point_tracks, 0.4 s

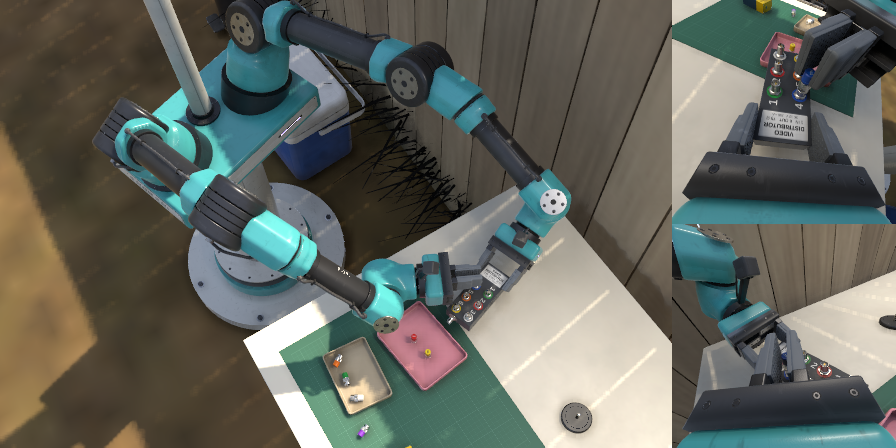R 281 105 1576, 99 -9 -5, 6 88 -47, 10. L 332 109 1629, -56 82 11, -74 -56 38, 60. Camera 1585, -10 -46 -88
0: (414.8, 280.1, 1.581)
1: (473.0, 268.2, 1.583)
2: (475.1, 281.9, 1.569)
10: (527.2, 228.3, 1.616)
11: (478.1, 264.2, 1.645)
12: (509.1, 286.4, 1.614)

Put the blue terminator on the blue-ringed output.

0: (414.8, 280.2, 1.582)
1: (472.3, 264.4, 1.588)
2: (475.7, 286.1, 1.565)
10: (527.4, 228.1, 1.616)
11: (480.0, 265.3, 1.642)
12: (507.3, 284.8, 1.615)
